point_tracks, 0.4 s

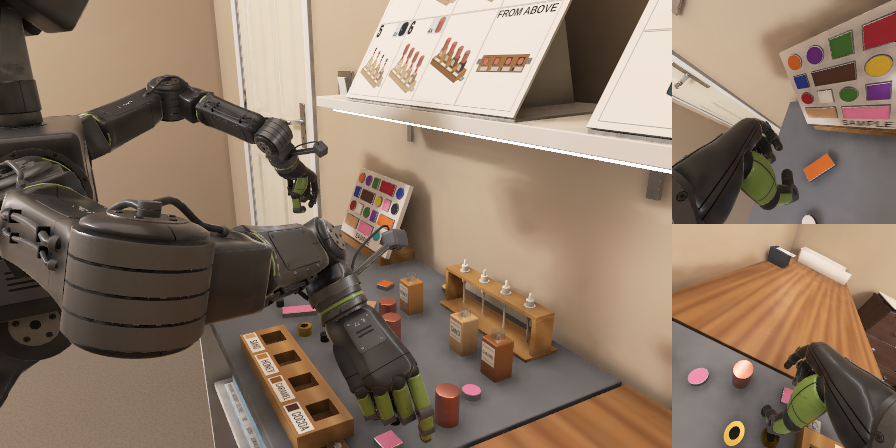R 82 224 619, 28 87 40, 41 27 -87, 45, tips 15 6 122, 15 88 123, 6 44 75, -10 40 66, -21 39 60. L -71 -30 1248, 4 95 31, -38 30 -87, 17, tips 17 -24 106, 17 -70 107, 6 -43 74, -10 -40 66, -21 -39 60. Base. Camera 448, -4 -95 -31
0: (379.7, 331.2, 0.571)
1: (390.2, 395.4, 0.647)
2: (419.2, 427.2, 0.590)
3: (0.015, 0.006, 0.122)
4: (0.015, 0.088, 0.123)
5: (0.006, 0.044, 0.075)
6: (-0.010, 0.040, 0.066)
7: (-0.021, 0.039, 0.060)
10: (302.4, 161.3, 1.211)
11: (302.1, 212.6, 1.232)
12: (308.8, 208.3, 1.265)
13: (0.017, -0.024, 0.106)
14: (0.017, -0.070, 0.107)
15: (0.006, -0.043, 0.074)
16: (-0.010, -0.040, 0.066)
17: (-0.021, -0.039, 0.060)
base: (0.000, 0.000, 0.000)

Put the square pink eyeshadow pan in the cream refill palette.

0: (373.9, 338.1, 0.570)
1: (387.5, 407.8, 0.636)
2: (406.4, 428.2, 0.600)
3: (0.017, 0.021, 0.106)
4: (0.016, 0.074, 0.108)
5: (0.006, 0.044, 0.074)
10: (280.3, 136.5, 1.235)
11: (279.5, 187.2, 1.256)
12: (288.5, 183.7, 1.287)
13: (0.017, -0.024, 0.107)
15: (0.006, -0.044, 0.074)
